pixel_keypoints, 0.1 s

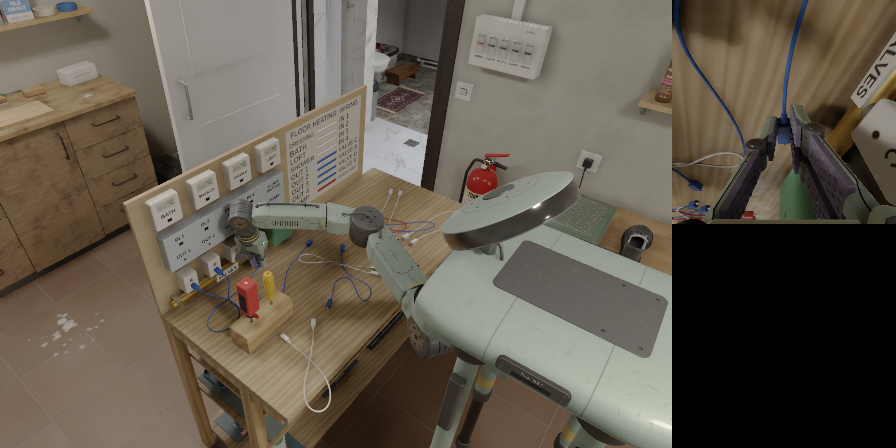R -252 124 1544, 9 61 79, -93 -24 28, 13. Base. Camera 1919, 1 -79 -62

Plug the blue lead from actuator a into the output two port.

R411514466421546472414547467
